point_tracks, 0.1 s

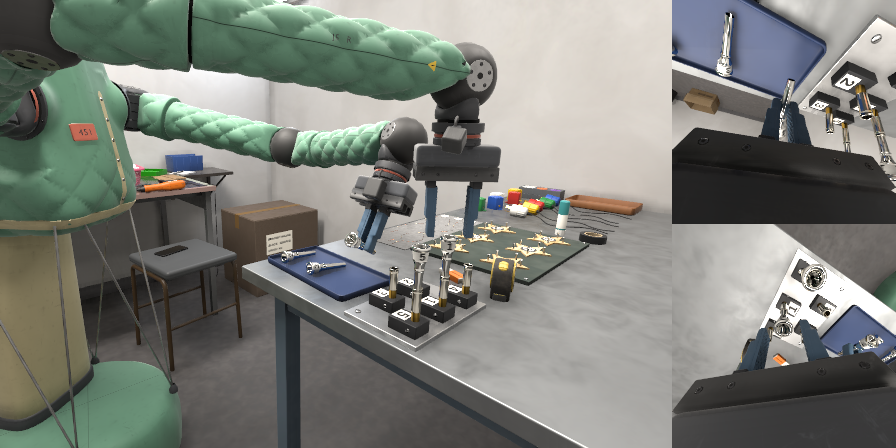R 167 7 587, -1 96 26, -100 -3 9, 44. L 53 36 725, -36 92 -12, 76 22 -61, 11. Camera 1106, 2 -97 -26
0: (455.2, 144.6, 0.555)
1: (470.3, 228.1, 0.584)
2: (426.2, 226.7, 0.590)
10: (386.9, 182.7, 0.740)
11: (371.2, 245.1, 0.715)
12: (357.3, 240.8, 0.734)

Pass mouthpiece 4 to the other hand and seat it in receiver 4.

0: (444.3, 129.7, 0.546)
1: (460.3, 212.5, 0.586)
2: (416.3, 212.1, 0.592)
10: (393.4, 179.5, 0.748)
11: (372.0, 237.4, 0.714)
12: (362.7, 234.6, 0.726)
